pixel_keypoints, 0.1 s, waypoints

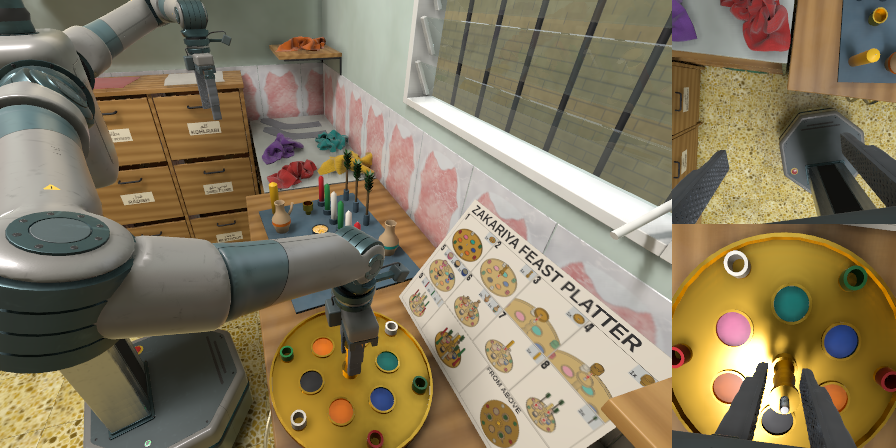R 29 258 640, 0 82 57, 25 55 -80, 37. L -399 -366 1063, 0 82 57, 51 49 -70, 128. Base. Camera 633, 0 -82 -57

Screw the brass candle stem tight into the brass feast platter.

R515636500511685488516711513 L367268500382338500370321500 B500500500
